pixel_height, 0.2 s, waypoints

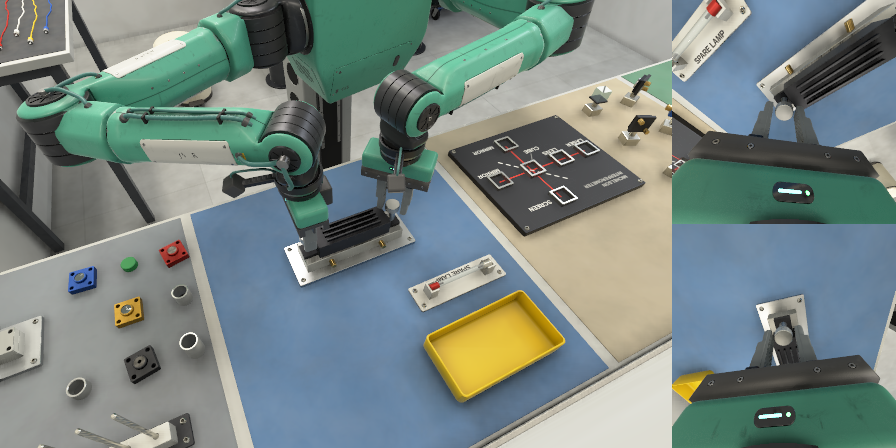R -57 522 387, 0 100 1, -38 -1 93, 32. L 95 521 454, 1 100 0, -93 1 36, 32. Base. Camera 606, -1 79 62, 100 1 0

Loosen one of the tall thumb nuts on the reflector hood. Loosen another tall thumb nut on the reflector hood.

R306234083500490500489 L392203084500490500489 B500500500
